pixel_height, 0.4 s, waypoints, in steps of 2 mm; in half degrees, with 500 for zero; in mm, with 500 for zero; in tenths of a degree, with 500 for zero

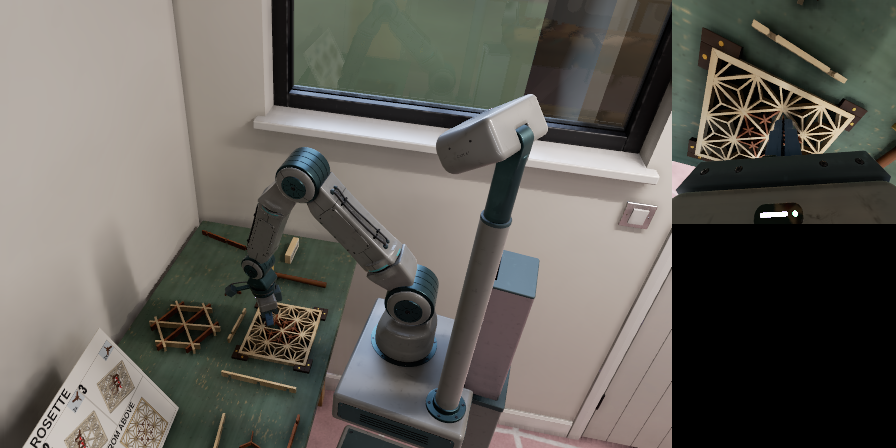R -136 1178 1118, 10 99 4, -32 0 95, 2. Base. Camera 2064, 3 59 80, 100 -5 0

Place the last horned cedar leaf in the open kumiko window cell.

R267321440500499501498 B500500500
